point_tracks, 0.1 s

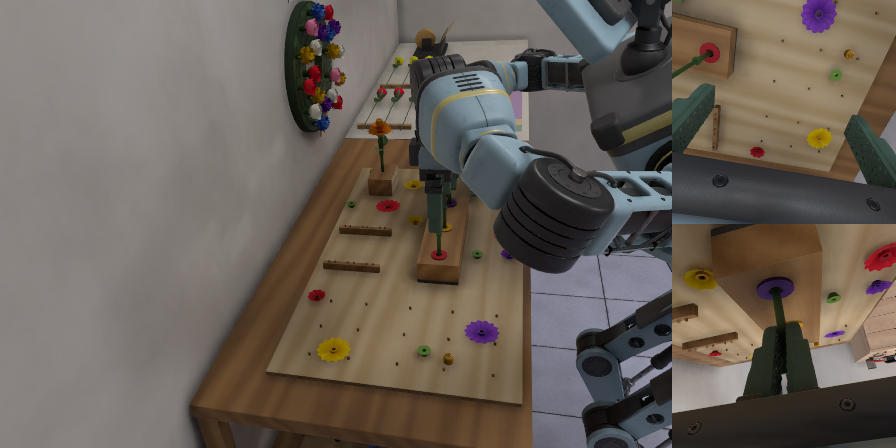R 249 -87 1307, -11 98 -18, 96 6 -28, 6. L 169 -31 971, 10 84 53, -26 54 -80, 110. Base. Camera 1545, -10 -84 -53
0: (452.7, 131.1, 1.329)
1: (442.5, 182.9, 1.310)
2: (454.7, 183.3, 1.303)
10: (438.2, 136.4, 0.907)
11: (433.9, 225.8, 0.919)
12: (443.6, 184.7, 1.023)
base: (0.000, 0.000, 0.000)

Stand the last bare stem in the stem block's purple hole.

0: (452.7, 136.0, 1.335)
1: (443.2, 187.7, 1.316)
2: (454.1, 188.1, 1.309)
10: (438.4, 136.3, 0.907)
11: (434.1, 225.7, 0.919)
12: (443.8, 184.6, 1.023)
